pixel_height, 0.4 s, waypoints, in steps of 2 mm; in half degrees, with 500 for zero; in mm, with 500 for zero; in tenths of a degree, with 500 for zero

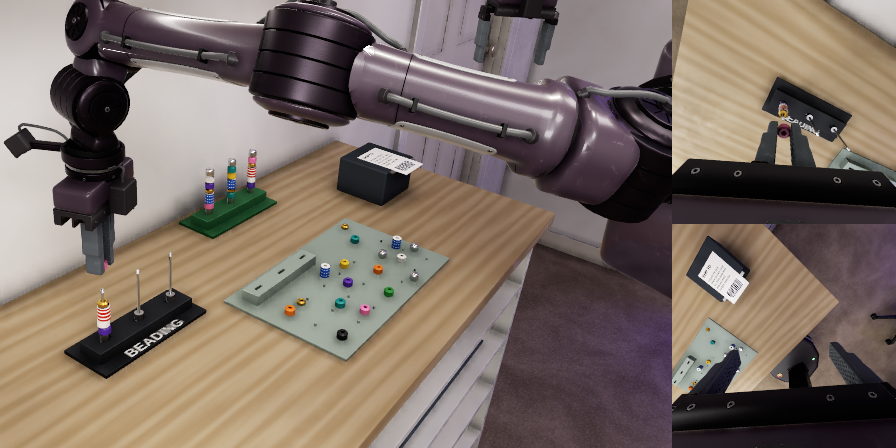R 346 300 1258, 0 100 0, 97 0 24, 110. L -243 482 749, 0 100 0, 18 0 98, 15. Base. Camera 1509, 5 47 88, 99 -11 0

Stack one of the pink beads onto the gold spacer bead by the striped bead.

L100270505500500500485 B500500500
